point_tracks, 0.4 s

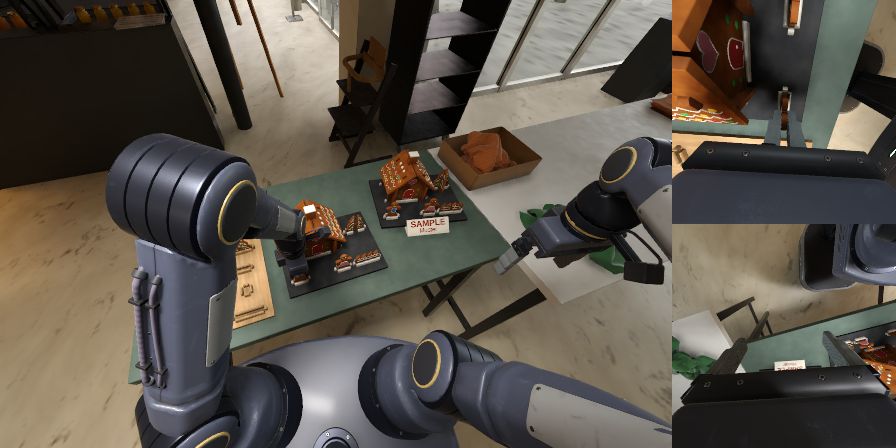R 362 74 465, 0 59 81, -99 10 -7, 110. L -107 132 715, 0 59 80, 32 76 -56, 8. Base. Camera 1537, 0 -59 -81
0: (582.6, 224.9, 0.368)
1: (563.7, 259.3, 0.469)
2: (497.6, 266.8, 0.460)
10: (291.6, 247.9, 0.619)
11: (298.5, 273.9, 0.707)
12: (296.2, 265.5, 0.723)
base: (0.000, 0.000, 0.000)

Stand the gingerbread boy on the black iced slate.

0: (582.7, 224.9, 0.368)
1: (563.8, 259.3, 0.469)
2: (497.7, 266.8, 0.460)
10: (292.2, 249.6, 0.626)
11: (299.6, 277.3, 0.711)
12: (296.1, 264.7, 0.734)
